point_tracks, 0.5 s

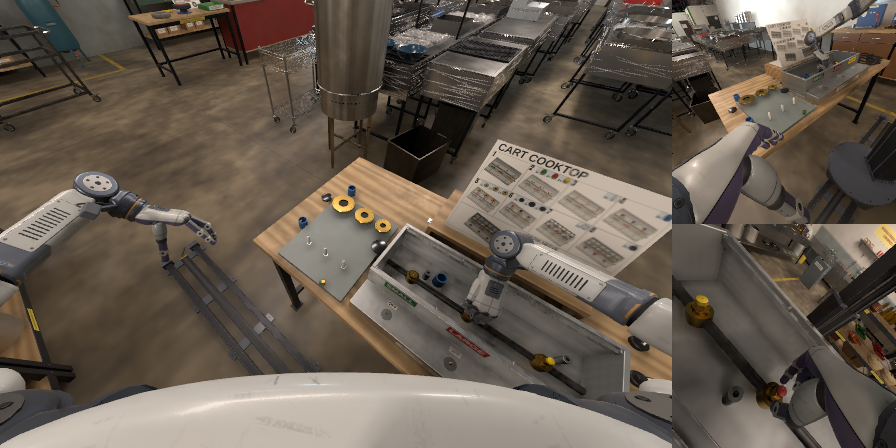R 398 250 642, -1 61 79, -41 72 -56, 14, tips 15 26 125, 15 68 125, 6 43 74, -10 40 66, -21 39 60. L -391 66 598, 23 88 41, -88 37 -29, 96, tips 15 12 123, 21 -106 124, 4 -106 125, -13 -107 122, -28 -104 102. Base. Head 0 52. Camera 1523, 0 -62 -79
0: (498.8, 295.5, 0.547)
1: (474.4, 304.8, 0.652)
2: (473.6, 315.9, 0.633)
3: (0.015, 0.026, 0.125)
4: (0.015, 0.068, 0.125)
5: (0.006, 0.043, 0.074)
6: (-0.010, 0.040, 0.066)
7: (-0.021, 0.039, 0.060)
10: (163.6, 206.9, 0.548)
11: (164.4, 256.8, 0.581)
12: (211.0, 239.2, 0.615)
13: (0.015, 0.012, 0.123)
14: (0.021, -0.106, 0.124)
15: (0.004, -0.106, 0.125)
16: (-0.013, -0.107, 0.122)
17: (-0.028, -0.104, 0.102)
base: (0.000, 0.000, 0.000)
head: (-0.001, 0.907)

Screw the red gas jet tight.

0: (498.3, 294.9, 0.549)
1: (471.0, 306.1, 0.650)
2: (477.1, 314.5, 0.635)
3: (0.015, 0.033, 0.125)
4: (0.015, 0.063, 0.125)
